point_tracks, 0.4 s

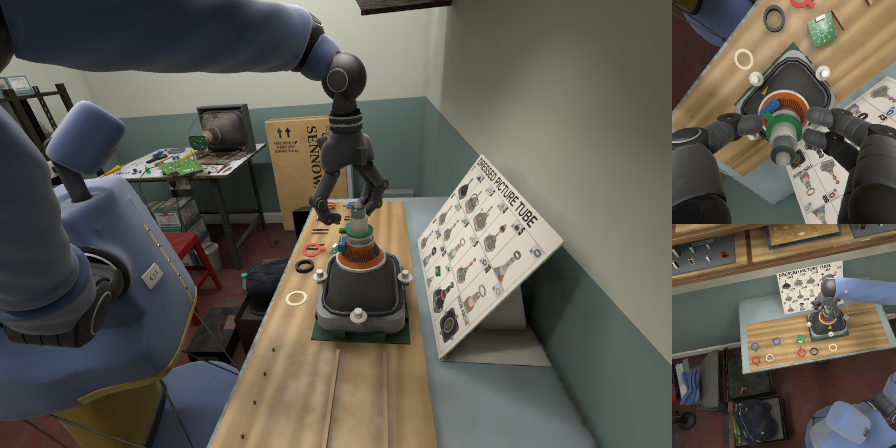R 29 -16 659, 6 87 48, 81 -33 49, 49, tips 0 -36 160, 15 35 162, -15 35 162. Base. Camera 522, -8 -88 -48
0: (346.5, 159.5, 0.601)
1: (335.7, 220.5, 0.642)
2: (361.6, 210.1, 0.676)
3: (0.000, -0.036, 0.160)
4: (0.015, 0.035, 0.162)
5: (-0.015, 0.035, 0.162)
base: (0.000, 0.000, 0.000)

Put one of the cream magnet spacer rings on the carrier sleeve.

0: (308.5, 175.1, 0.632)
1: (302.4, 233.2, 0.670)
2: (326.2, 220.9, 0.710)
3: (0.000, -0.037, 0.160)
